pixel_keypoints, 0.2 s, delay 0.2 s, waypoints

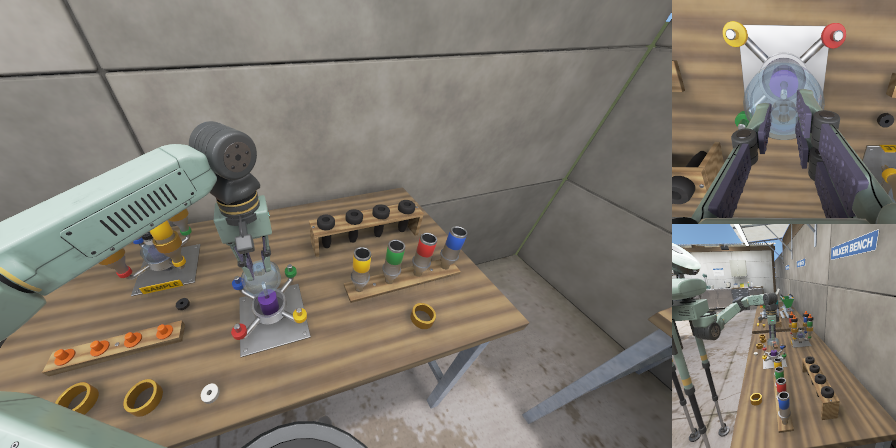R -159 84 524, 0 77 64, -96 19 -23, 22. Base. Head -17 40. Camera 597, 0 -77 -64

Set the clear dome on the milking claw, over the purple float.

R411503527432565521415571525 B500500500
